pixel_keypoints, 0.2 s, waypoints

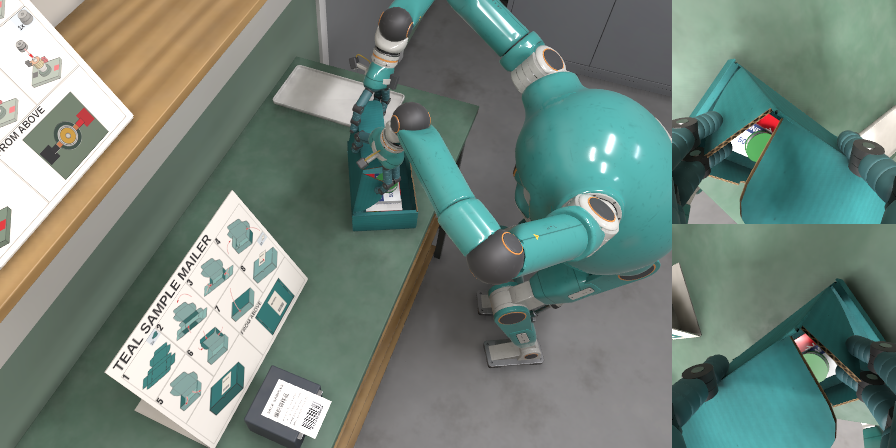R 69 -245 1395, -25 79 56, 51 -38 77, 86, tips 0 -52 146, 12 55 146, -12 49 147. L 74 -128 1312, -28 27 92, -56 -83 7, 85, tips 0 51 146, 12 -54 146, -12 -48 146. Base. Camera 1199, -4 -57 -82

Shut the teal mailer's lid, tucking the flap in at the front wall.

R547278501523358502541341499t500500500i500497501m500502500 L555382504525385505548439504t500500500i500504500m500500500
